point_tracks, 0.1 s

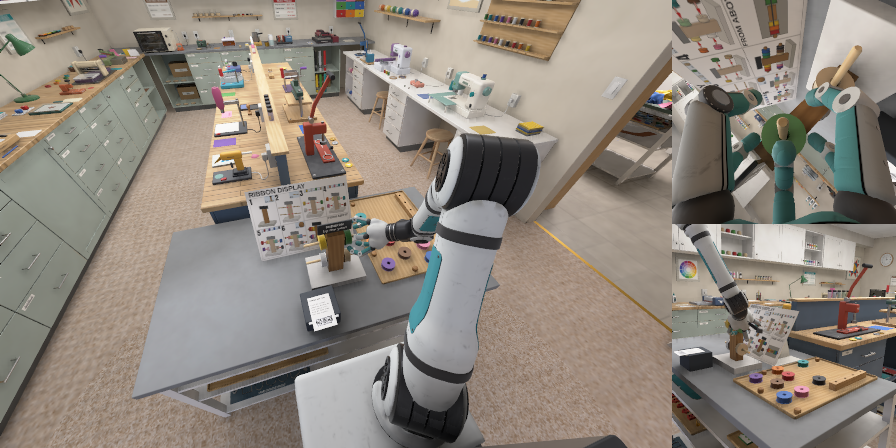R 55 46 863, -79 12 60, -39 67 -64, 60, tips 0 -53 147, 50 -17 147, 24 33 147, 13 -17 94, -38 -12 147. Base. Camera 844, 0 -70 -71
0: (380.2, 232.6, 0.790)
1: (353.9, 228.1, 0.888)
2: (346.3, 243.6, 0.837)
3: (0.000, -0.053, 0.147)
4: (0.050, -0.017, 0.147)
5: (0.024, 0.033, 0.147)
6: (0.013, -0.017, 0.094)
7: (-0.038, -0.012, 0.147)
base: (0.000, 0.000, 0.000)

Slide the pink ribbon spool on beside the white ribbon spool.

0: (386.9, 231.9, 0.782)
1: (359.6, 227.5, 0.880)
2: (352.4, 243.4, 0.829)
4: (0.051, -0.017, 0.147)
6: (0.013, -0.017, 0.093)
7: (-0.039, -0.012, 0.147)
